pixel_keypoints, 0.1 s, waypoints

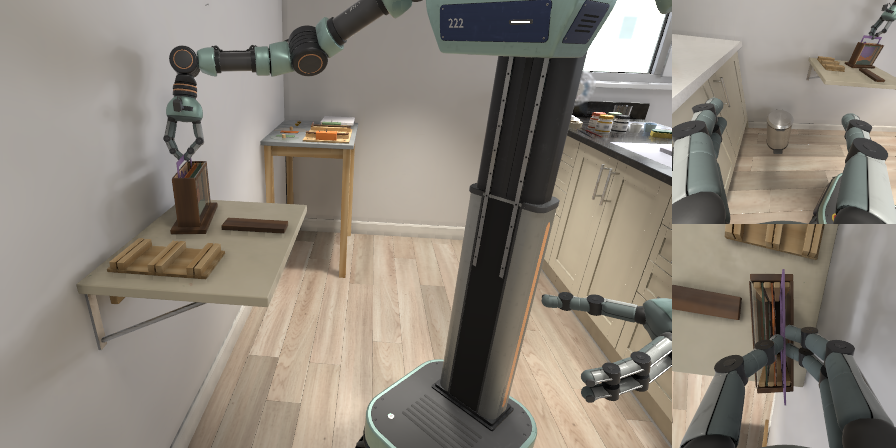R -400 -182 1102, -6 99 11, -99 -4 -16, 0, tips 0 -7 145, 12 8 146, -12 6 147. L 288 138 509, -96 15 24, 15 -44 89, 126, tips 0 75 145, 12 -74 147, -12 -74 147. Base. Camera 469, 3 -92 -40

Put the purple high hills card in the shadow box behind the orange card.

R350336506353406506345405506t500510495i500494497m500490495 L846655500715614500758737500 B500500500
